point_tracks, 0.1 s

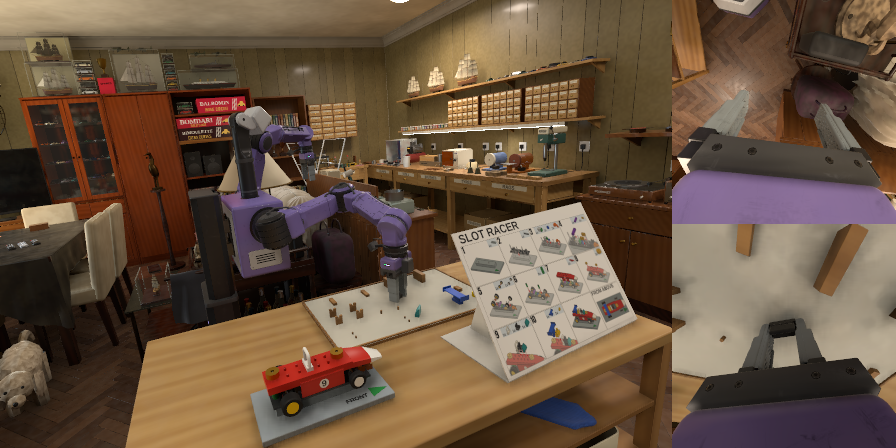R 179 203 1050, 9 97 24, 63 -24 74, 33. L -136 -233 1830, 9 97 24, -39 -19 90, 94. Base. Camera 492, -9 -97 -24
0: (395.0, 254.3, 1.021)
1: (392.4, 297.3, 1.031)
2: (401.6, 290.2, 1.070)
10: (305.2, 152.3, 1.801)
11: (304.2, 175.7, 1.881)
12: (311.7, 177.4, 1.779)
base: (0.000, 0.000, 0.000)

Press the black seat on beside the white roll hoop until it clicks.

0: (393.8, 247.3, 1.011)
1: (392.1, 290.1, 1.024)
2: (399.6, 284.5, 1.056)
10: (305.1, 152.3, 1.801)
11: (304.2, 175.7, 1.881)
12: (311.6, 177.3, 1.778)
